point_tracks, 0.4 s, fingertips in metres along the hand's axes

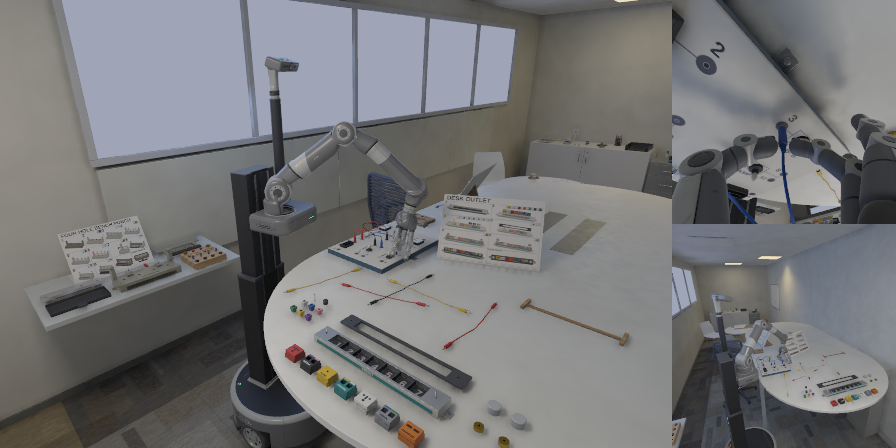R 270 107 1823, -29 92 26, 2 28 -96, 13, tips 0 -20 158, 30 96 176, 0 16 160, -30 96 175. Base. Camera 798, -2 -94 -35
0: (404.0, 222.3, 1.792)
1: (394.5, 245.7, 1.839)
2: (395.7, 248.1, 1.807)
3 thumb: (0.000, -0.020, 0.158)
4 index: (0.030, 0.096, 0.176)
5 middle: (0.000, 0.016, 0.160)
6 ring: (-0.030, 0.096, 0.175)
base: (0.000, 0.000, 0.000)

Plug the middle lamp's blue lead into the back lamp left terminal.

0: (396.0, 220.2, 1.789)
1: (395.0, 245.1, 1.833)
2: (395.9, 246.9, 1.808)
3 thumb: (0.000, -0.015, 0.158)
4 index: (0.030, 0.125, 0.157)
5 middle: (0.000, 0.013, 0.161)
6 ring: (-0.030, 0.124, 0.157)
